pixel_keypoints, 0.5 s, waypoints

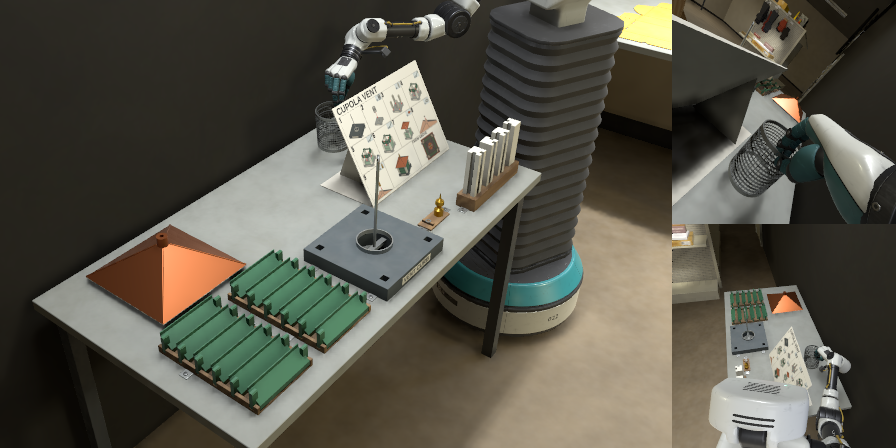R 12 -370 2326, -17 95 25, -38 17 -91, 0, tips 16 41 124, 24 54 125, 7 54 125, -10 41 56, -22 41 52. Base. Camera 1222, 1 -81 -58

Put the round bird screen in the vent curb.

R502202460499263466497265466t502514495i498493497m499492496r500502499l500501499 B500500500
